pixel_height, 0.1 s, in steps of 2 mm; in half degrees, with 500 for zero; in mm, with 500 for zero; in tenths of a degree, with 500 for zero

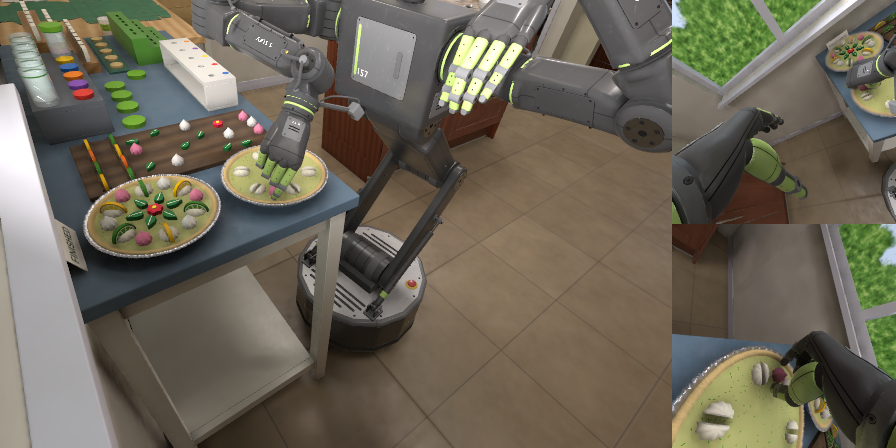R -79 432 569, -35 94 0, -3 -1 -100, 18, tips 15 24 125, 15 70 126, 6 43 69, -10 42 61, -22 40 55. L 209 194 515, 0 100 0, 69 0 72, 96, tips 15 12 123, 21 -106 124, 4 -106 125, -13 -107 122, -28 -104 102. Base. Camera 1339, 5 68 74, 100 -8 0

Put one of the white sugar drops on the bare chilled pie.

R277185454500500500499t500499500i500499500m500499503r500500503l501499503 L469088573 B500500500
